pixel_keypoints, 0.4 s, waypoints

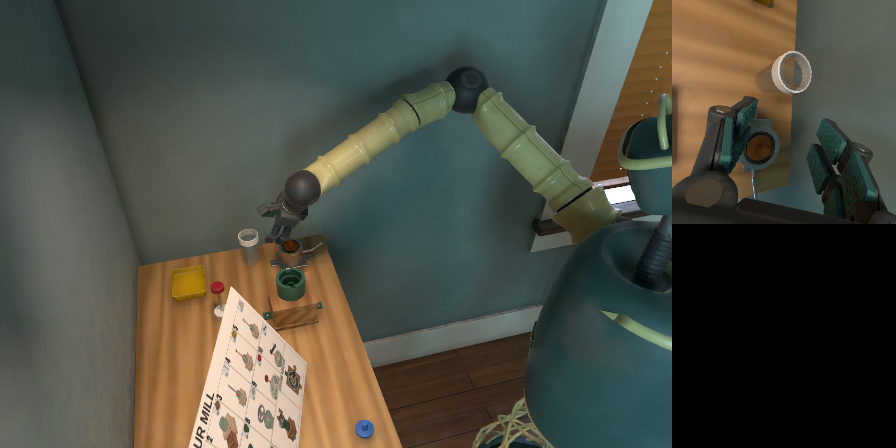R -166 8 1486, -38 40 84, 0 -90 43, 65. Base. Camera 1099, 0 -77 -64

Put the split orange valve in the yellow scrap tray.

R472497500444527499461493501 B500500500
